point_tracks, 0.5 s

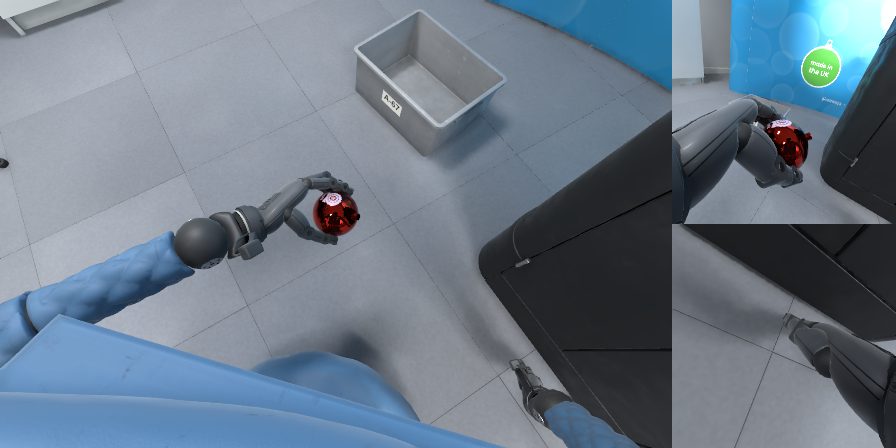R 418 416 837, -41 46 78, 86 -9 51, 29, tips 58 103 74, 33 143 96, 6 153 100, -22 145 97. L 0 -14 575, 80 31 51, -24 95 -20, 71, tips 17 -7 124, 28 -94 125, 6 -95 124, -16 -89 121. Head 15 69. Camera 969, 0 -36 -93
0: (544.0, 384.3, 0.743)
1: (494.8, 391.5, 0.824)
2: (506.5, 384.8, 0.849)
3: (0.058, 0.103, 0.074)
4: (0.033, 0.143, 0.096)
5: (0.006, 0.153, 0.100)
6: (-0.022, 0.145, 0.097)
10: (272.6, 190.4, 0.513)
11: (328.6, 240.4, 0.566)
12: (341.0, 190.6, 0.584)
13: (0.017, -0.007, 0.124)
14: (0.028, -0.094, 0.125)
15: (0.006, -0.095, 0.124)
16: (-0.016, -0.089, 0.121)
head: (0.260, 1.200)

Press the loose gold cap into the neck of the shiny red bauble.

0: (535.6, 389.1, 0.739)
1: (487.1, 395.8, 0.821)
2: (498.8, 389.1, 0.845)
4: (0.033, 0.144, 0.096)
5: (0.006, 0.153, 0.102)
10: (272.7, 190.4, 0.513)
11: (329.7, 236.2, 0.567)
12: (340.1, 194.5, 0.582)
13: (0.021, -0.044, 0.116)
14: (0.026, -0.068, 0.125)
15: (0.006, -0.081, 0.124)
16: (-0.017, -0.089, 0.121)
head: (0.258, 1.199)
